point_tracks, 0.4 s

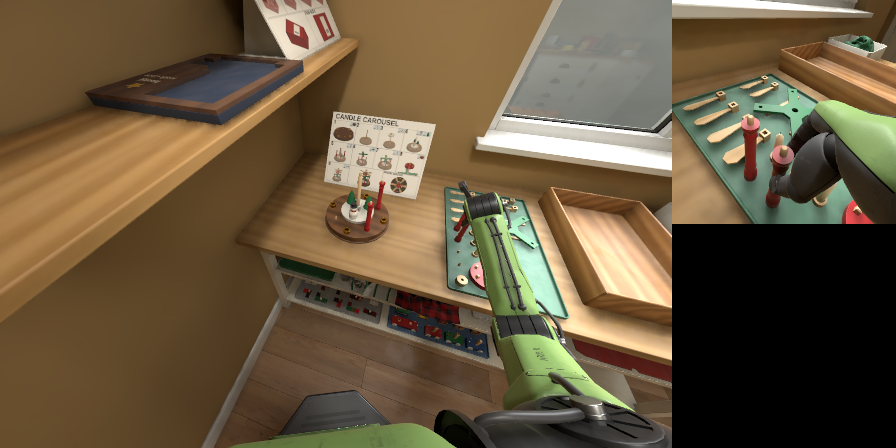R 441 -2 742, -7 33 94, 98 -13 12, 4, tips 15 32 124, 16 59 126, 7 43 71, -10 40 63. Base. Camera 642, 0 -68 -73
0: (495.0, 208.5, 0.629)
1: (464.7, 222.9, 0.741)
2: (471.4, 222.0, 0.744)
3: (0.015, 0.032, 0.124)
4: (0.016, 0.059, 0.126)
5: (0.007, 0.043, 0.071)
6: (-0.010, 0.040, 0.063)
base: (0.000, 0.000, 0.000)

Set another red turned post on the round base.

0: (496.4, 206.7, 0.624)
1: (466.3, 221.4, 0.736)
2: (471.9, 220.6, 0.738)
3: (0.015, 0.041, 0.123)
4: (0.017, 0.050, 0.124)
5: (0.007, 0.043, 0.067)
6: (-0.010, 0.041, 0.059)
